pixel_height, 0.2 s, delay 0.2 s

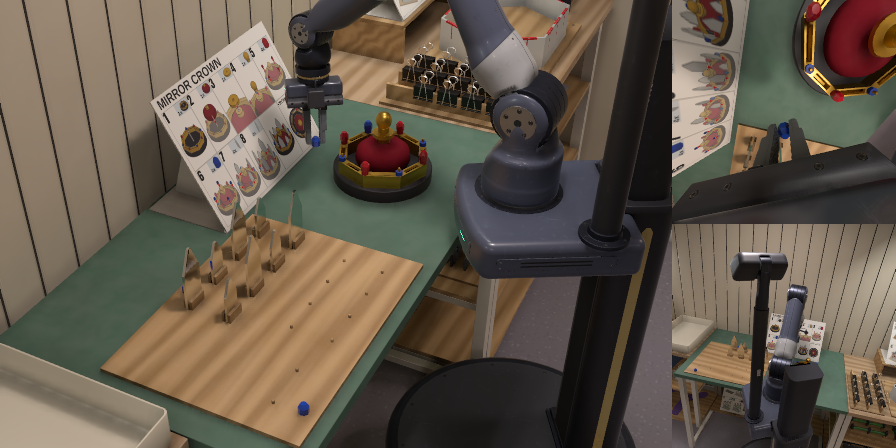R -47 968 1642, 2 99 -15, 99 0 15, 17. Base. Camera 1119, 0 59 81, 100 1 0

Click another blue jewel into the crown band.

R340130131499525499483 B500500500
